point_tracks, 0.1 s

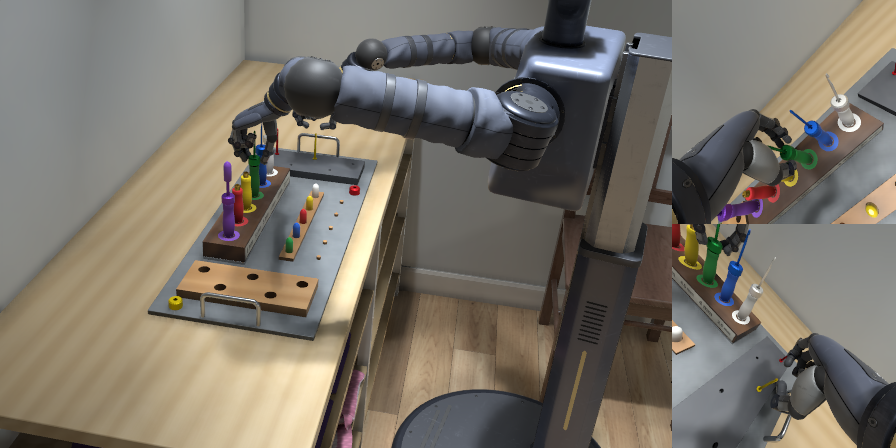R -53 -223 1895, -17 86 48, -98 -10 -17, 13, tips 17 27 106, 18 66 108, 6 44 74, -10 40 66, -21 39 59. L -168 -141 1663, -5 88 47, 93 22 -30, 26, tips 14 -26 124, 24 -67 125, 7 -67 125, -10 -40 65, -22 -39 59. Base. Camera 854, 5 -87 -50
0: (320.9, 81.0, 1.838)
1: (319.6, 129.7, 1.898)
2: (305.8, 128.0, 1.893)
3: (0.017, 0.027, 0.106)
4: (0.018, 0.066, 0.108)
5: (0.006, 0.044, 0.074)
6: (-0.010, 0.040, 0.066)
7: (-0.021, 0.039, 0.059)
10: (254.5, 100.2, 1.607)
11: (264.0, 157.3, 1.656)
12: (244.2, 153.1, 1.670)
13: (0.014, -0.026, 0.124)
14: (0.024, -0.067, 0.125)
15: (0.007, -0.067, 0.125)
16: (-0.010, -0.040, 0.065)
17: (-0.022, -0.039, 0.059)
base: (0.000, 0.000, 0.000)

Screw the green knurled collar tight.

0: (320.8, 80.9, 1.838)
1: (319.5, 129.6, 1.899)
2: (305.8, 127.9, 1.893)
3: (0.017, 0.026, 0.107)
10: (252.7, 99.7, 1.608)
11: (264.2, 154.7, 1.667)
12: (242.0, 154.8, 1.662)
13: (0.015, -0.026, 0.124)
17: (-0.022, -0.040, 0.059)
